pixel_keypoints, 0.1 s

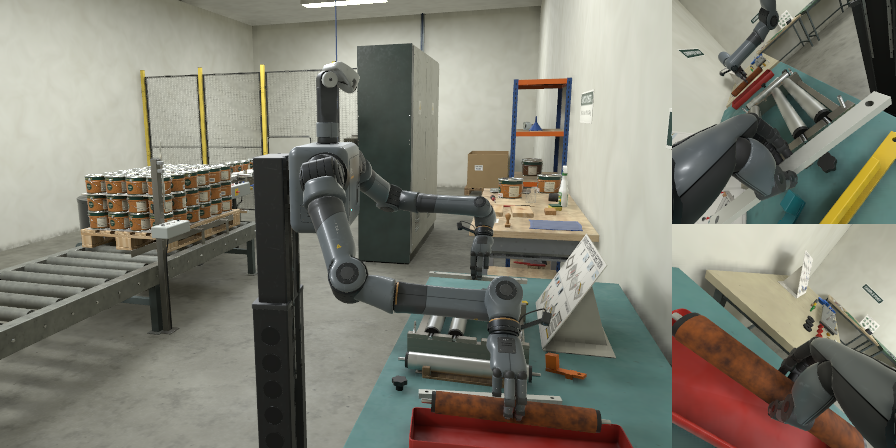R 348 359 1089, -1 99 14, -21 13 -97, 37, tips 17 20 123, 26 74 125, 6 74 124, -14 43 56. L 487 174 1912, 0 99 14, 30 -13 95, 17, tips 17 -29 123, 25 -62 125, 6 -62 125, -14 -43 56. Base. Camera 666, -1 -98 -19

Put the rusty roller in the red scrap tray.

R676680505672760498674774511t505540484i498479494m500480492r500500500 L640522500639572497638574504t502483495i499510497m500508497r500500500 B500500500
